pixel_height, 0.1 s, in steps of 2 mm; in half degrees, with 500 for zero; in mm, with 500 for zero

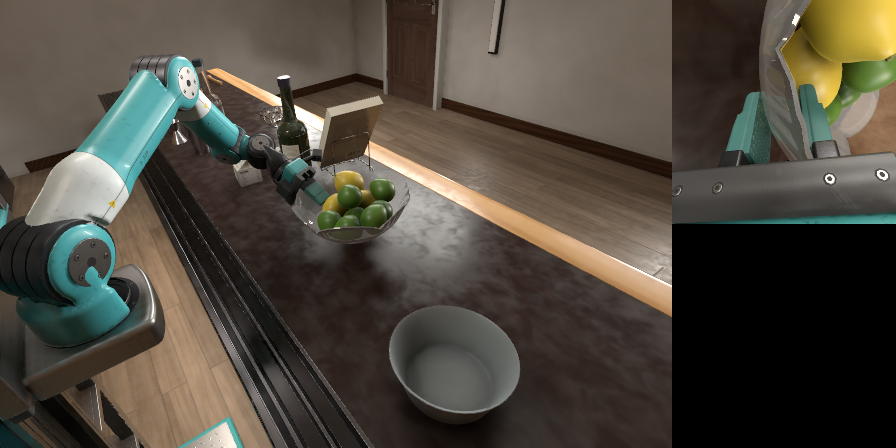R -81 471 756, 70 52 -49, 43 -85 -30, 27. Camera 1514, -5 58 82, 100 9 0

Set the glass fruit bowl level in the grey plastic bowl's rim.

R323197539498504495491
